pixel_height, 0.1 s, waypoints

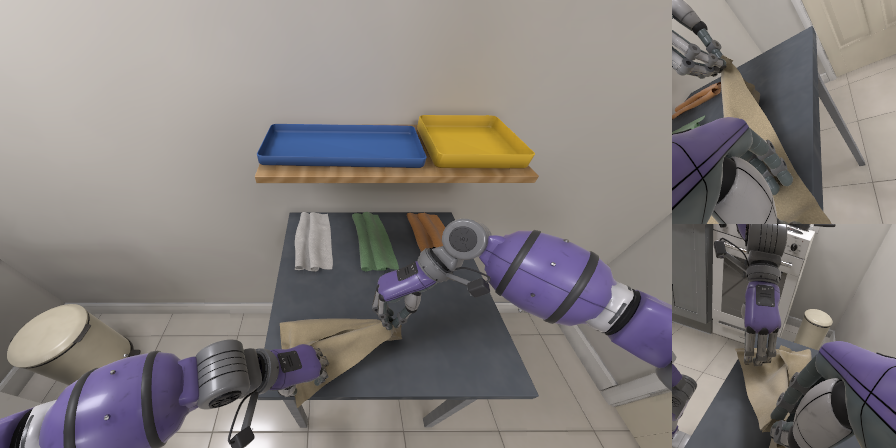R 118 512 233, 0 96 -29, -99 3 10, 0, tips 15 44 122, 21 56 125, 5 54 124, -13 51 122. L -64 609 147, 0 100 0, -90 0 -45, 35, tips 15 -22 124, 21 -72 125, 4 -72 125, -13 -72 122. Base. Head 0 45. Camera 631, 0 70 71, 100 0 0

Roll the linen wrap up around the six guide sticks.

R393322119500500500501t501508497i499492497m499499499r500501500 L304384014499502500501t500500500i500500500m500500500r500500500 B500500500 E500498
